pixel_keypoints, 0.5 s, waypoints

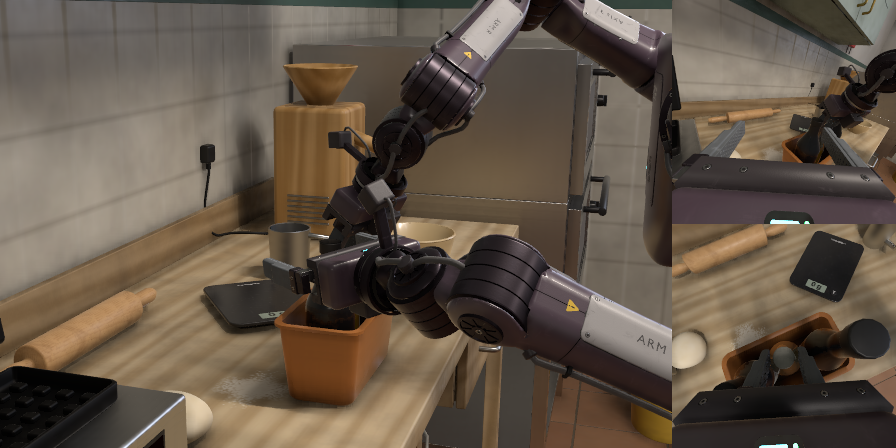R 2 51 1222, -40 77 50, 61 -18 77, 39. L -18 35 991, -51 -13 85, 85 -22 48, 110. Camera 502, 0 -97 -23

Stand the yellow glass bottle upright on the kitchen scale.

R536449500495553512504548487 L542574500531525500432567500
